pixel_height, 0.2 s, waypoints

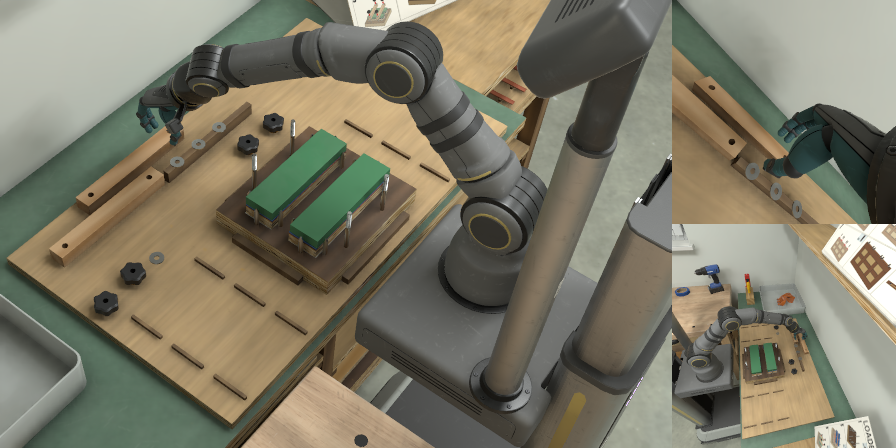R -216 1214 1166, 1 100 -1, -80 1 59, 37, tips 12 15 104, 18 64 105, 3 64 105. Base. Camera 1326, 5 78 63, 100 -6 0

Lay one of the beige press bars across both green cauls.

R141141073501500501501t500499500i500500500m500500500 B500500500
